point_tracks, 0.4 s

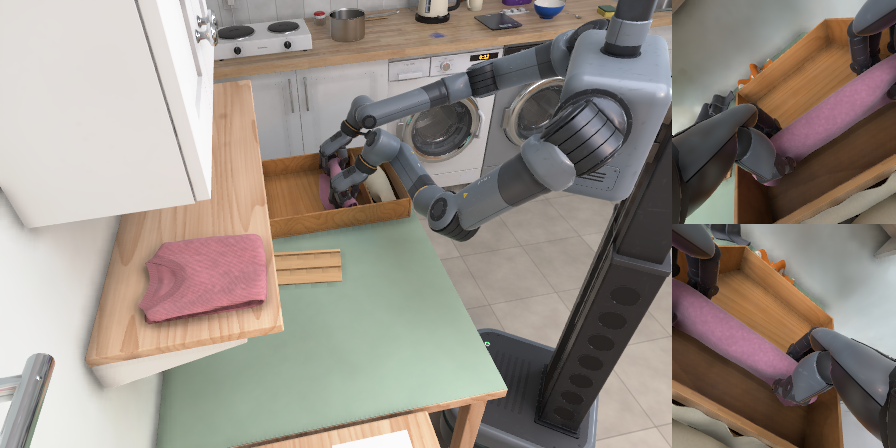R -5 -167 1510, 6 79 62, -98 15 -10, 7, tips 18 34 123, 25 59 125, 6 57 124, -14 43 56. L 26 -64 1384, 5 74 67, 98 -16 10, 10, tips 17 -32 123, 25 -59 124, 6 -58 124, -14 -43 57. Base. Camera 1699, -5 -77 -64
0: (331.1, 137.6, 1.436)
1: (337.6, 170.5, 1.511)
2: (329.2, 171.7, 1.508)
3: (0.018, 0.034, 0.123)
4: (0.025, 0.059, 0.125)
5: (0.006, 0.057, 0.124)
6: (-0.014, 0.043, 0.056)
10: (342.0, 168.1, 1.304)
11: (348.7, 200.6, 1.386)
12: (338.7, 202.2, 1.383)
13: (0.017, -0.032, 0.123)
14: (0.025, -0.059, 0.124)
15: (0.006, -0.058, 0.124)
16: (-0.014, -0.043, 0.057)
base: (0.000, 0.000, 0.000)

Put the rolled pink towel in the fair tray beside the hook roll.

0: (332.1, 138.5, 1.439)
1: (337.7, 171.5, 1.514)
2: (331.6, 172.4, 1.512)
3: (0.018, 0.047, 0.119)
4: (0.024, 0.051, 0.122)
5: (0.006, 0.051, 0.122)
6: (-0.013, 0.043, 0.056)
10: (343.2, 169.3, 1.307)
11: (348.6, 201.8, 1.388)
12: (341.9, 203.0, 1.386)
13: (0.018, -0.043, 0.120)
14: (0.025, -0.055, 0.122)
15: (0.006, -0.052, 0.121)
16: (-0.013, -0.043, 0.056)
